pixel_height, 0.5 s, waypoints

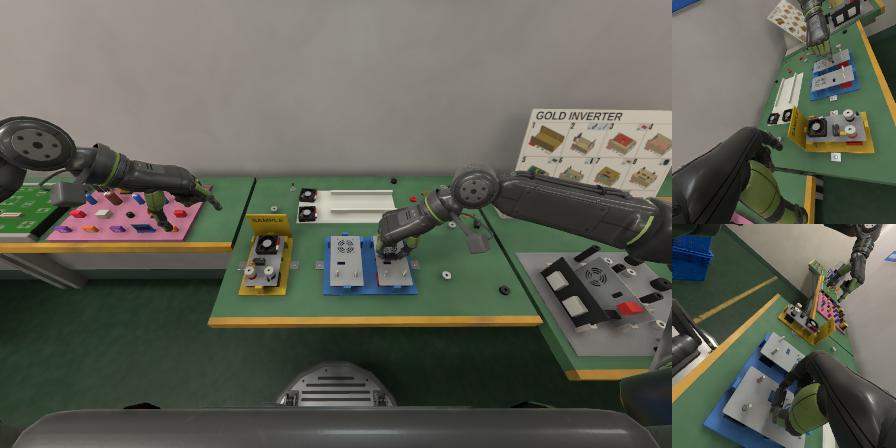R 127 442 277, 0 100 0, -100 0 1, 13, tips 15 27 125, 16 65 126, 7 43 68, -10 41 60, -22 41 54. L -303 354 320, 0 100 0, -82 0 -58, 59, tips 15 4 124, 15 -97 125, 7 -44 74, -10 -40 66, -21 -39 59. Base. Head 0 50. Camera 500, 0 77 64, 100 0 0

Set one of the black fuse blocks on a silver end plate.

R387257051500500501487t501508499i501493499m500500501r500500500l500500500 L192215146500500500501t500501500i500500500m500500500r500500500l500500500 B500500500
